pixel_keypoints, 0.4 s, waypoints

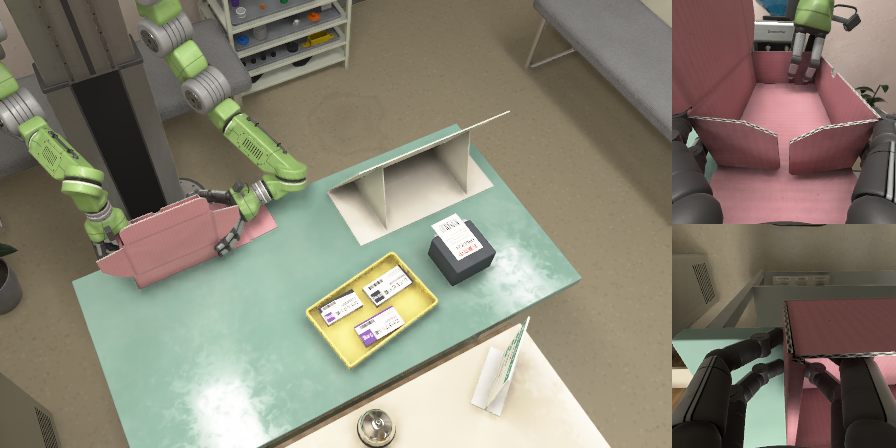R -531 71 1576, 8 64 76, 87 -42 26, 4, tips 19 -5 142, 18 15 142, -18 14 143, -18 -5 143. L -332 2 1604, -86 50 -9, -48 -75 45, 126, tips 19 85 140, 18 -88 137, -18 -85 139, -18 86 139. Base. Camera 2266, 3 -53 -85

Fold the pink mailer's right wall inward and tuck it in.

R271496502284544503292540501t500513493i500480490m500479491r500524485 L410465500358468500380533500t500494504i500511506m500507504r500493504
